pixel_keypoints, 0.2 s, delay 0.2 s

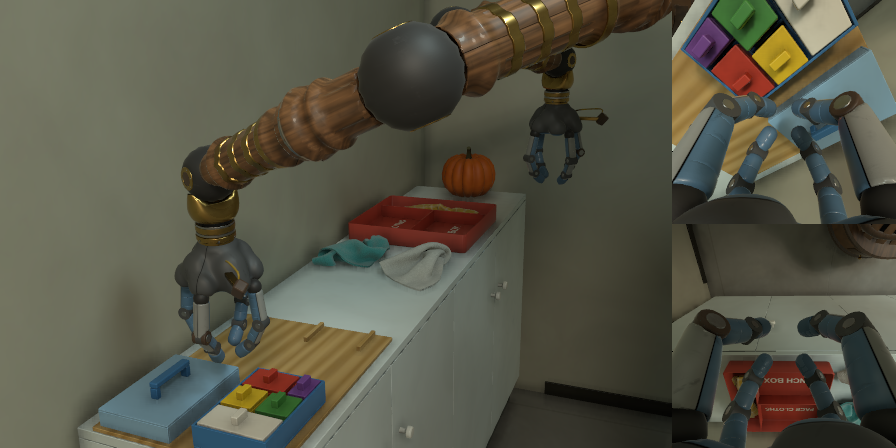R 544 -124 1850, 4 95 29, -94 13 -31, 51, tips 0 -35 179, 35 0 179, 0 35 179, -35 0 179. L -174 190 1169, 3 93 36, -35 35 -87, 33, tips 0 26 179, 26 0 179, 0 -26 179, -26 0 179. Base. Camera 1391, -4 -96 -29

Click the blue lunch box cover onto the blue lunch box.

R716354500727422501701427499t500500500i500500500m500501500r500500500 L363573505364690499374664505t500500500i501500500m500499500r499500500 B500500500
